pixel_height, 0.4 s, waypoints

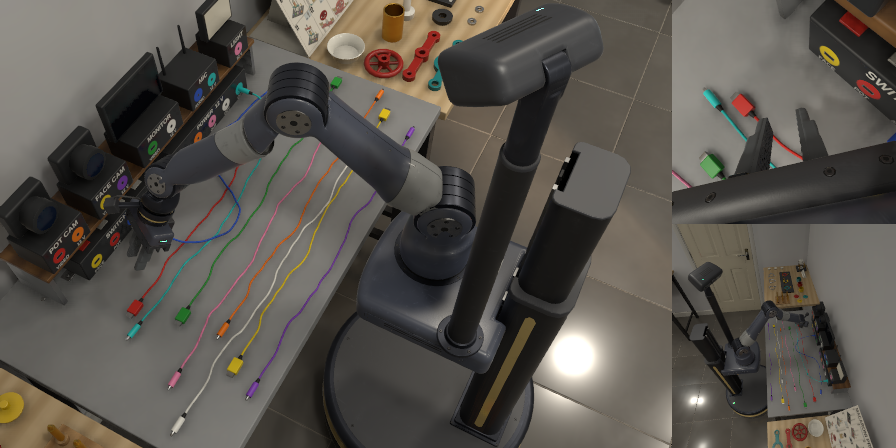R -409 1243 759, -42 87 -27, -54 0 84, 28. Base. Camera 1320, 0 83 56, 100 0 0

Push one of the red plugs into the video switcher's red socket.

R130284067500445500500 B500500500
